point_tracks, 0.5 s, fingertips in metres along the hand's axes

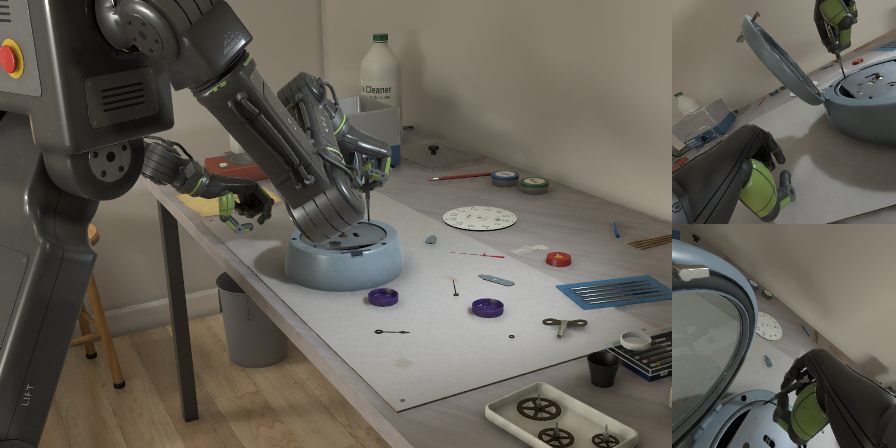R 59 -53 1471, 12 93 36, 91 -24 33, 0, tips 18 36 106, 19 54 108, 7 45 62, -10 43 55, -22 42 50. L -150 9 1599, 41 87 29, -78 50 -39, 3, tips 17 -34 107, 18 -60 107, 6 -43 74, -10 -40 66, -21 -39 59. Base. Camera 554, -4 -94 -33
0: (360.9, 126.3, 1.428)
1: (363.3, 193.9, 1.468)
2: (373.6, 191.3, 1.474)
3 thumb: (0.018, 0.036, 0.106)
4 index: (0.019, 0.054, 0.108)
5 middle: (0.007, 0.045, 0.062)
6 ring: (-0.010, 0.043, 0.055)
7 little: (-0.022, 0.042, 0.050)
10: (228.4, 172.1, 1.564)
11: (251.4, 230.7, 1.595)
12: (261.1, 224.8, 1.604)
13 thumb: (0.017, -0.034, 0.107)
14 index: (0.018, -0.060, 0.107)
15 middle: (0.006, -0.043, 0.074)
16 ring: (-0.010, -0.040, 0.066)
17 little: (-0.021, -0.039, 0.059)
base: (0.000, 0.000, 0.000)

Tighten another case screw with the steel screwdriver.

0: (360.8, 126.7, 1.430)
1: (363.3, 194.5, 1.467)
2: (374.0, 192.2, 1.472)
3 thumb: (0.019, 0.048, 0.100)
4 index: (0.021, 0.042, 0.101)
5 middle: (0.007, 0.045, 0.063)
7 little: (-0.022, 0.042, 0.051)
10: (228.4, 172.0, 1.564)
11: (251.4, 230.7, 1.595)
12: (261.2, 224.7, 1.604)
15 middle: (0.006, -0.043, 0.073)
